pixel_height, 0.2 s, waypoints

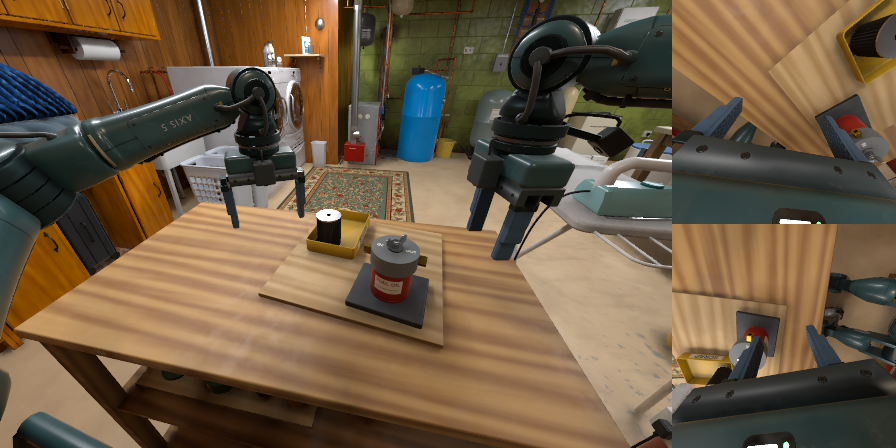R 212 197 297, 0 100 0, 1 0 -100, 60. L -127 234 423, -1 100 0, 94 1 33, 110. Base. Camera 446, 0 51 86, 100 0 0

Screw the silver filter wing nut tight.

done
